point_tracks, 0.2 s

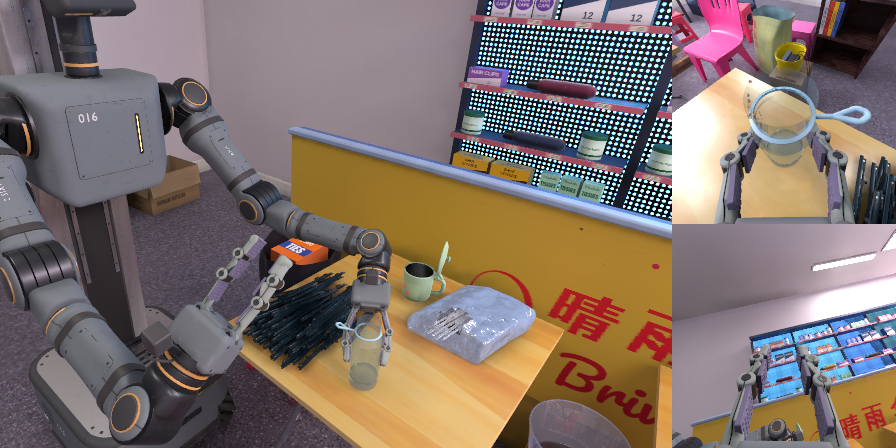R -89 45 549, 59 -80 12, 77 52 -37, 34. L 57 254 851, -11 89 -44, -99 -9 7, 58. Camera 678, 5 -90 -44
0: (203.7, 338.2, 0.535)
1: (248.6, 247.2, 0.559)
2: (279.5, 271.1, 0.539)
10: (369.5, 294.4, 0.903)
11: (344.6, 351.6, 0.853)
12: (384.7, 356.2, 0.848)

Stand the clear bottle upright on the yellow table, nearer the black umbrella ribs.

0: (203.7, 338.0, 0.535)
1: (248.5, 247.0, 0.559)
2: (279.4, 270.8, 0.539)
10: (368.4, 298.1, 0.907)
11: (347.1, 355.8, 0.857)
12: (381.0, 359.4, 0.852)
